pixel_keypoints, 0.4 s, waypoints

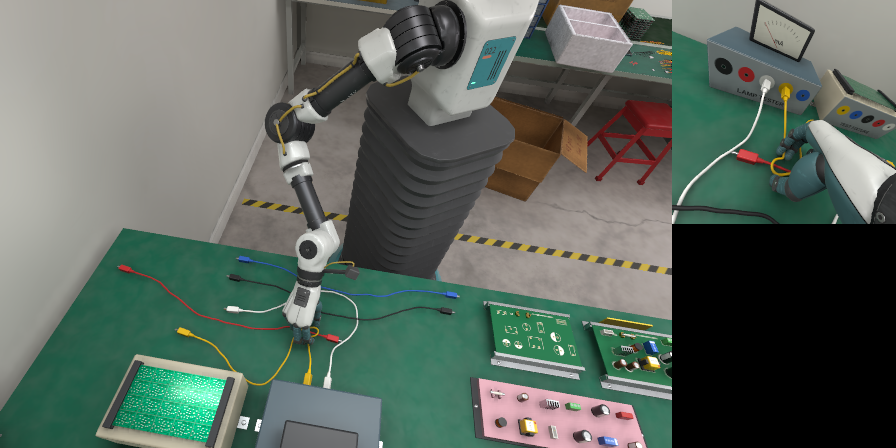R -59 265 873, 11 72 69, -42 66 -62, 29, tips 15 25 125, 24 68 125, 6 69 125, -10 40 66, -22 39 59. Base. Camera 870, 8 -62 -78

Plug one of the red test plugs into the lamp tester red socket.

R462605473475638473467659478t500501499i500500500m500500500r500500500l501500500 B500500500
